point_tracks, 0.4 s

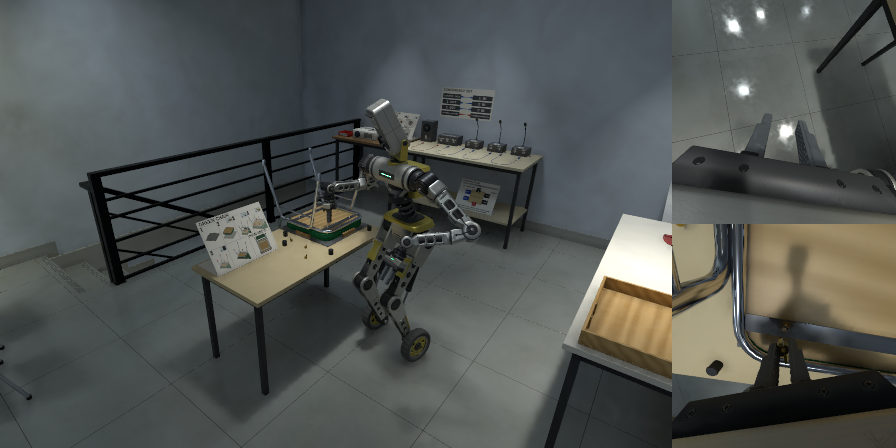R -41 -24 2505, 0 93 37, 29 -35 89, 14. L 229 262 1903, -47 87 12, -45 -36 82, 34. Base. Camera 1720, 0 -92 -40
0: (328.2, 200.6, 2.461)
1: (327.5, 220.0, 2.490)
2: (329.1, 218.2, 2.520)
10: (396.4, 256.9, 1.888)
11: (380.7, 276.2, 1.925)
12: (387.0, 281.7, 1.881)
base: (0.000, 0.000, 0.000)

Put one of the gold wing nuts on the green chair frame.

0: (327.0, 200.6, 2.461)
1: (326.4, 219.4, 2.500)
2: (327.5, 218.2, 2.518)
